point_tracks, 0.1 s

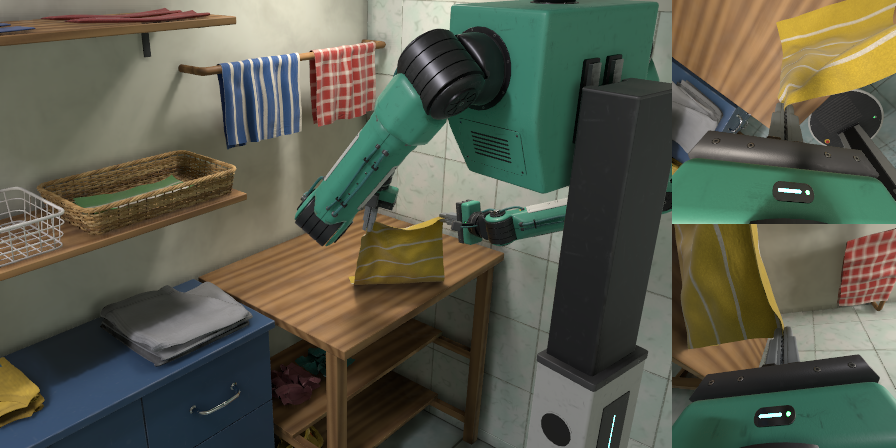R 303 -18 1810, -54 -13 83, -11 -97 -23, 2. L 85 5 1717, -16 86 48, 94 28 -18, 2. Base. Camera 894, 0 -92 -38
0: (474.7, 222.3, 1.710)
1: (444.1, 220.4, 1.813)
2: (443.5, 212.8, 1.808)
10: (375.8, 184.4, 1.659)
11: (371.0, 225.9, 1.715)
12: (363.1, 223.6, 1.719)
base: (0.000, 0.000, 0.000)

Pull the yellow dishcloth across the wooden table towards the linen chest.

0: (470.1, 215.5, 1.688)
1: (438.9, 219.2, 1.789)
2: (437.7, 212.2, 1.786)
10: (374.3, 187.5, 1.622)
11: (366.5, 228.4, 1.682)
12: (359.0, 225.4, 1.687)
